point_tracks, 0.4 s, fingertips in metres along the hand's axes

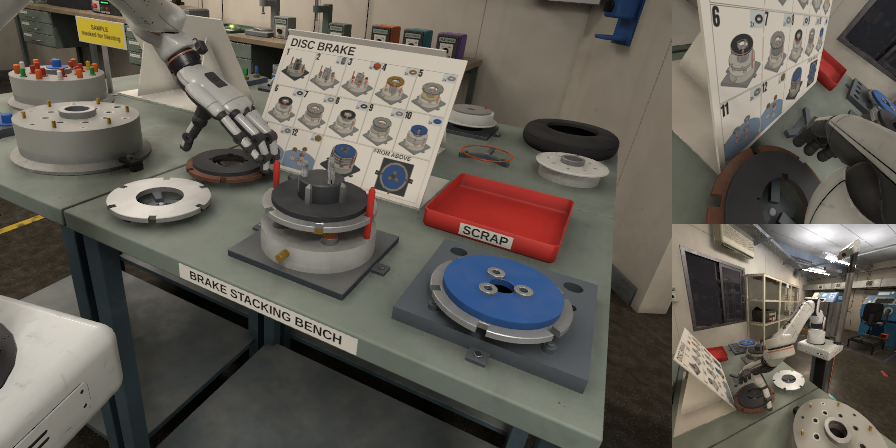R -229 -140 1005, -9 88 46, 94 23 -26, 136, tips 21 -38 162, 30 171 162, 6 171 163, -18 172 158, -41 168 130. Base. Camera 1264, 7 -89 -46
0: (226.8, 101.2, 0.949)
1: (196.4, 150.7, 1.025)
2: (260.8, 164.7, 0.984)
3 thumb: (0.021, -0.038, 0.162)
4 index: (0.030, 0.171, 0.162)
5 middle: (0.006, 0.171, 0.163)
6 ring: (-0.018, 0.172, 0.158)
7 little: (-0.041, 0.168, 0.130)
base: (0.000, 0.000, 0.000)

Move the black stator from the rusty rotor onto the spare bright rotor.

0: (222.8, 83.2, 0.917)
1: (185.6, 137.7, 0.973)
2: (260.0, 147.5, 0.968)
3 thumb: (0.021, -0.039, 0.161)
4 index: (0.030, 0.171, 0.161)
6 ring: (-0.018, 0.172, 0.157)
7 little: (-0.041, 0.168, 0.129)
